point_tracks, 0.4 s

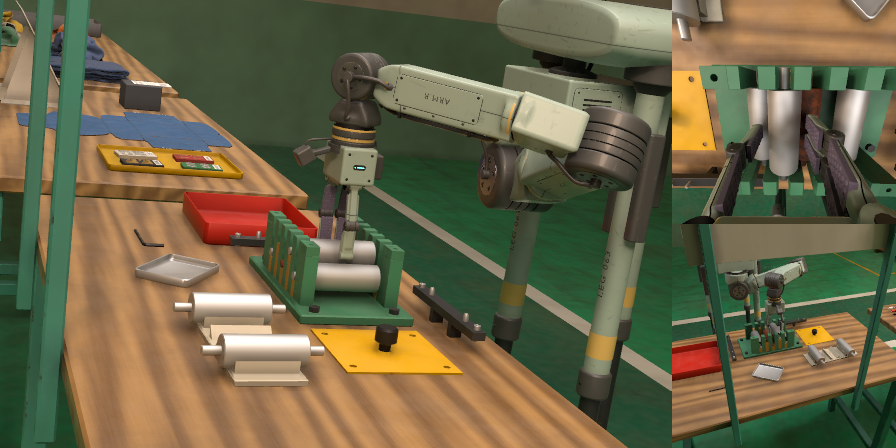R 5 27 1655, -13 97 21, -31 -24 92, 53. Base. Camera 474, 13 -97 -22
0: (349.0, 161.5, 1.629)
1: (346.5, 247.6, 1.621)
2: (330.9, 234.9, 1.689)
base: (0.000, 0.000, 0.000)

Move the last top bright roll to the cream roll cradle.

0: (348.8, 163.8, 1.630)
1: (341.8, 246.3, 1.640)
2: (334.9, 240.5, 1.671)
